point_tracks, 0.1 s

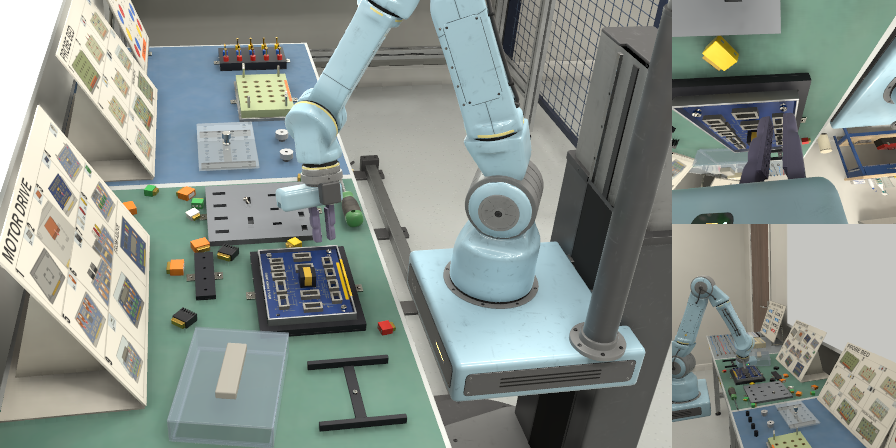R -15 15 1440, 9 96 27, 93 -18 32, 13. Base. Camera 852, 4 -84 -54
0: (319.4, 162.3, 1.408)
1: (317.3, 233.4, 1.435)
2: (335.4, 229.8, 1.445)
base: (0.000, 0.000, 0.000)

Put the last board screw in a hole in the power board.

0: (313.3, 155.8, 1.412)
1: (305.6, 224.4, 1.451)
2: (324.7, 223.1, 1.456)
